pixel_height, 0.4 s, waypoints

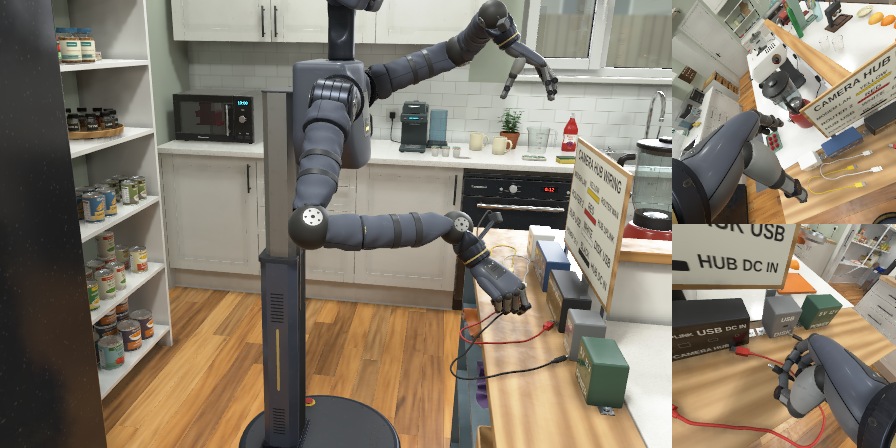R 387 556 1142, 28 94 20, 57 0 -82, 0, tips 19 37 106, 19 56 108, 6 45 63, -10 43 55, -22 42 51. L 495 129 1529, 0 100 0, -99 0 17, 96, tips 15 12 123, 21 -106 124, 4 -106 125, -13 -107 122, -28 -104 102. Base. Camera 607, 0 30 95, 100 -1 0

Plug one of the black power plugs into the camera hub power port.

R513309048500536501501t504523483i505478483r500500500l500500500 B500500500
